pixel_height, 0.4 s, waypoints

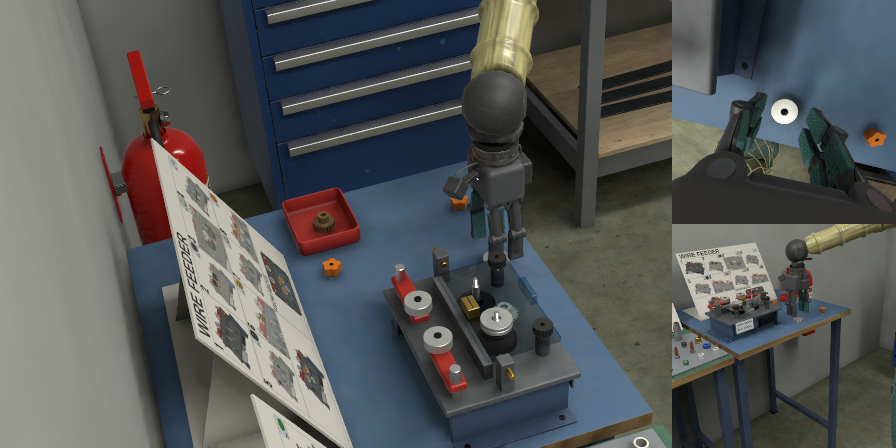R 131 958 1178, 0 100 0, -28 0 96, 54. Camera 1009, -7 61 79, 99 11 0

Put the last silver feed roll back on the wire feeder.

R496250025
